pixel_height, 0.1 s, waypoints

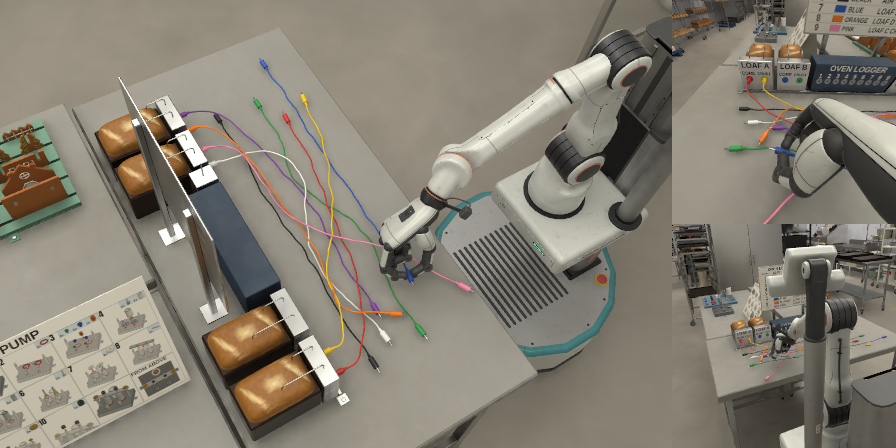R 231 1529 753, 17 86 -47, -97 7 -22, 0, tips 24 52 154, 26 78 156, 9 63 90, -14 59 81, -31 59 73. Base. Camera 1583, 3 86 51, 100 -4 0

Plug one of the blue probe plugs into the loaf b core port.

R397281059497524493501t502516493i503486493m500501499r500502498l501500500 B500501500
